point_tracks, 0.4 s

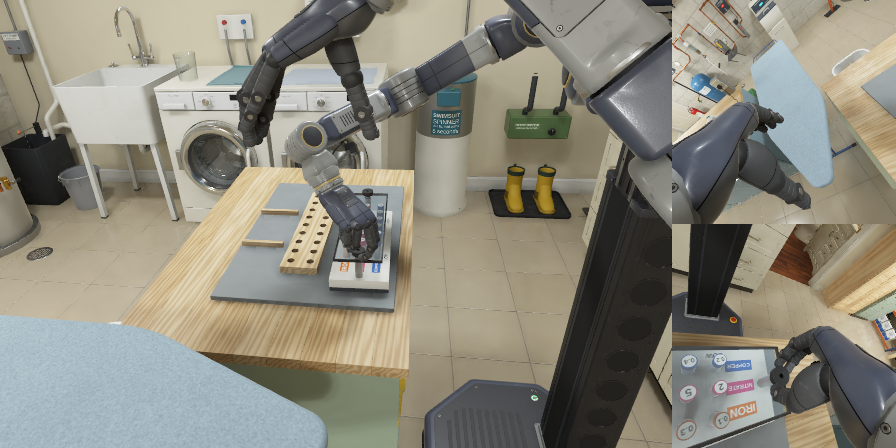R 44 52 930, 5 86 51, 73 32 -60, 21, tips 14 28 124, 24 65 125, 6 64 125, -10 40 60, -21 39 54. L -23 -99 480, 5 86 51, 99 3 -15, 96, tips 15 12 123, 21 -106 124, 4 -106 125, -13 -107 122, -28 -104 102. Base. Camera 627, -5 -86 -50
0: (355.7, 195.9, 0.868)
1: (349.5, 245.3, 0.942)
2: (364.8, 252.4, 0.918)
3: (0.014, 0.028, 0.124)
4: (0.024, 0.065, 0.125)
5: (0.006, 0.064, 0.125)
6: (-0.010, 0.040, 0.060)
7: (-0.021, 0.039, 0.054)
10: (302.4, 0.1, 0.419)
11: (368.2, 127.8, 0.471)
12: (258.7, 127.8, 0.488)
13: (0.015, 0.012, 0.123)
14: (0.021, -0.106, 0.124)
15: (0.004, -0.106, 0.125)
16: (-0.013, -0.107, 0.122)
17: (-0.028, -0.104, 0.102)
base: (0.000, 0.000, 0.000)

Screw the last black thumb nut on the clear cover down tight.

0: (356.0, 195.7, 0.870)
1: (357.7, 245.2, 0.942)
2: (357.5, 252.1, 0.921)
3: (0.017, 0.048, 0.118)
4: (0.022, 0.056, 0.122)
5: (0.005, 0.053, 0.121)
6: (-0.010, 0.041, 0.058)
7: (-0.021, 0.040, 0.052)
10: (302.6, -0.2, 0.419)
11: (368.2, 127.5, 0.471)
12: (258.7, 127.5, 0.488)
